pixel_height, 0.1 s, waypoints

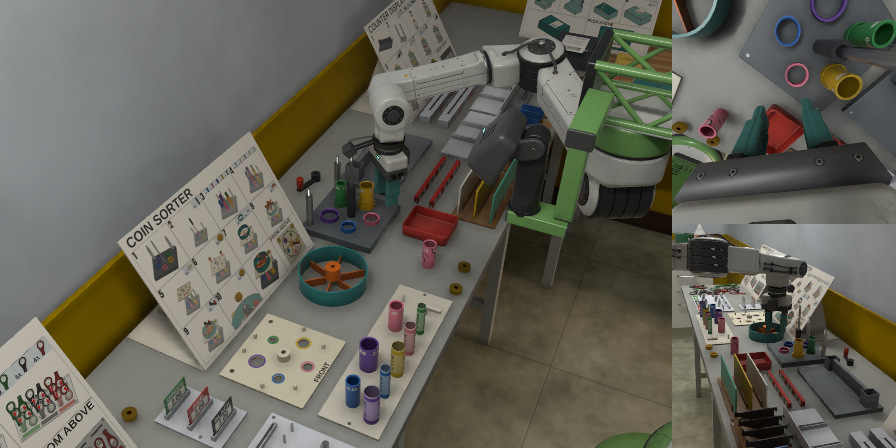R 104 988 1358, 0 100 1, -39 -1 92, 43. Base. Camera 1098, -1 62 78, 100 1 0

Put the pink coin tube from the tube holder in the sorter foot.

R407218109500507500500 B501500500
